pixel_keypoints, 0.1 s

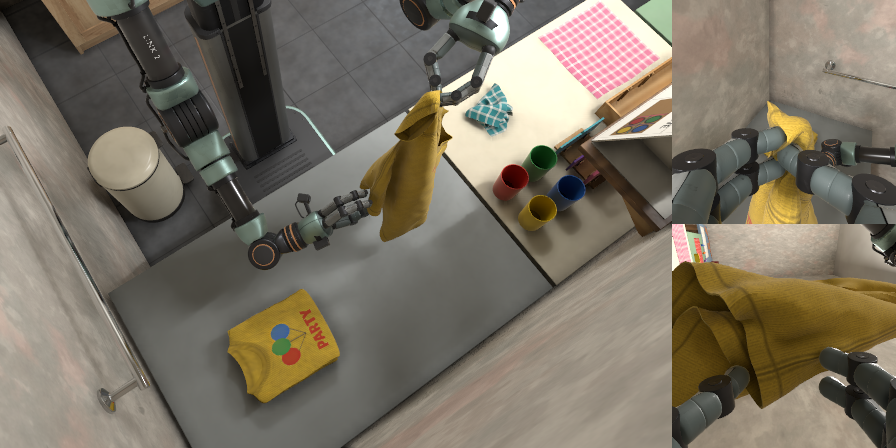R 61 -40 1041, 90 -42 -14, -25 -23 -94, 49, tips 0 -34 146, 12 33 147, -12 33 147. L 160 -199 772, -51 85 13, -83 -52 17, 0, tips 0 4 142, 12 -6 145, -12 -6 145. Base. Camera 1197, 1 -33 -94

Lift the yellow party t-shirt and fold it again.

R481503501535474504528460499t500500500i500500500m500500500 L644202500t500485491i500514493m500514493
